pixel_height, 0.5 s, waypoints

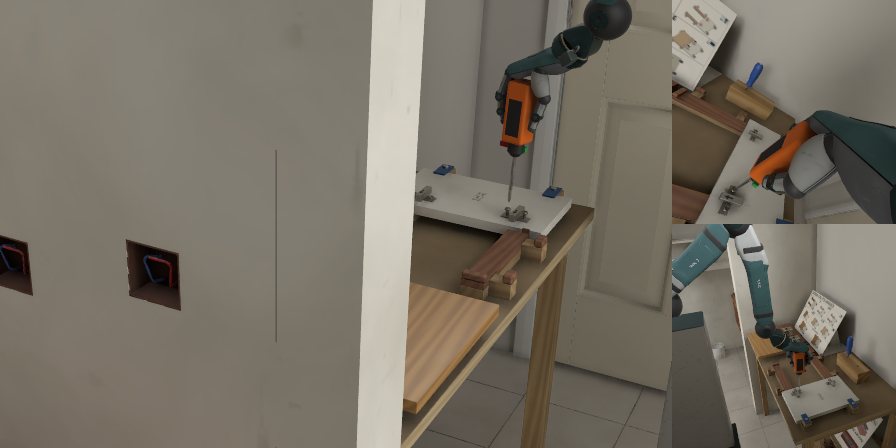R 328 610 1812, -11 99 -2, -74 -7 67, 35, tips 16 17 124, 24 68 125, 7 68 125. Base. Camera 825, 1 41 91, 100 -2 0

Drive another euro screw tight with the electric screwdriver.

R517119214500500500485t505543484i498479493m499480491 B500500500
